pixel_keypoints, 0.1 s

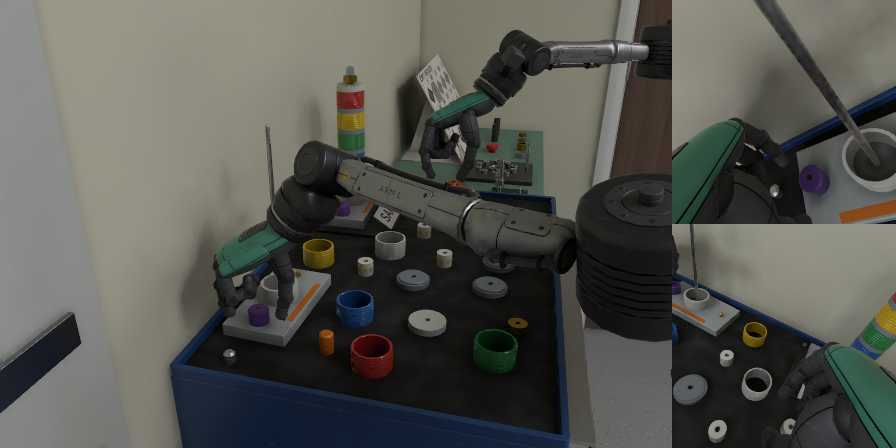R 177 -83 965, -7 99 10, -97 -9 24, 19, tips 15 23 124, 16 69 125, 7 43 74, -10 40 65, -21 39 59. L -104 109 759, 2 91 41, 99 3 -12, 34, tips 17 -13 124, 17 -79 126, 6 -43 69, -10 -41 60, -22 -40 53. Base. Camera 461, -3 -91 -41

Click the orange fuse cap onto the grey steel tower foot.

R599329457607447464579444464t500497500i500505500m499500500r500500500l500499500 L421491435454624447406621449t499503499i499496500m500500504r500501506l501500504 B500500500
